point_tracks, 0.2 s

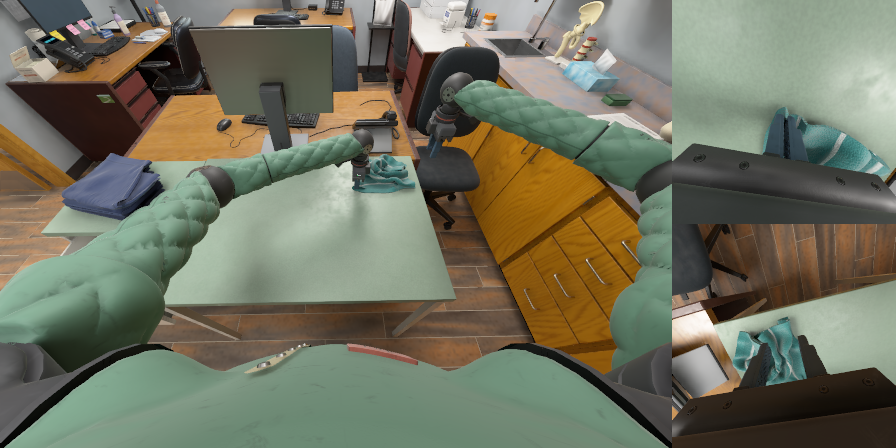R 353 -271 825, 0 57 82, 1 82 -57, 39. L 89 -165 957, 0 57 82, 6 -82 57, 4. Base. Head 0 54. Camera 1513, 0 -57 -82
0: (443.7, 118.3, 0.727)
1: (428.9, 144.5, 0.842)
2: (432.9, 154.6, 0.809)
10: (358.1, 161.9, 0.858)
11: (355.8, 182.3, 0.964)
12: (355.8, 186.4, 0.950)
base: (0.000, 0.000, 0.000)
head: (-0.002, 0.949)

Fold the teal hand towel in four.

0: (443.6, 118.2, 0.726)
1: (428.9, 144.4, 0.841)
2: (432.9, 154.5, 0.808)
10: (357.6, 163.7, 0.834)
11: (355.0, 184.8, 0.938)
12: (355.5, 188.6, 0.925)
base: (0.000, 0.000, -0.001)
